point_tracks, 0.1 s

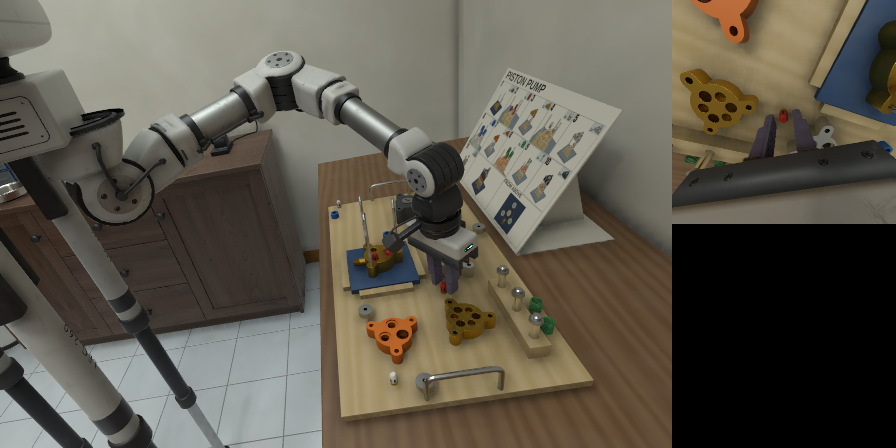R 192 102 670, 23 80 55, -57 -35 74, 24. Base. Camera 504, -17 -84 -52
0: (438.3, 226.4, 0.603)
1: (453.4, 286.3, 0.653)
2: (434.1, 274.9, 0.686)
base: (0.000, 0.000, 0.000)

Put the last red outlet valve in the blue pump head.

0: (452.2, 218.7, 0.618)
1: (453.2, 286.5, 0.652)
2: (433.7, 275.2, 0.684)
